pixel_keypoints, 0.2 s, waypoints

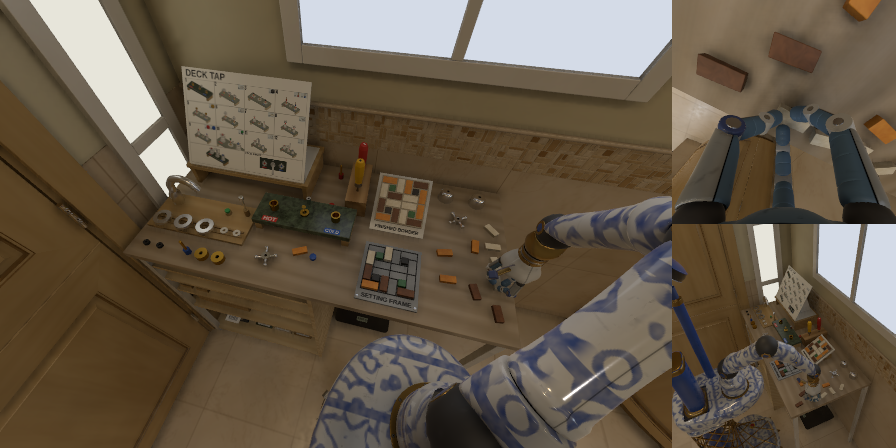R 461 169 783, -1 61 79, 17 -78 60, 12, tips 0 -11 145, 16 8 146, -13 6 146. Base. Camera 751, 0 -60 -80

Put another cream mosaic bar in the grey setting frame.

R685552481662590488661581479t500502499i494499497m507498497 B500500500
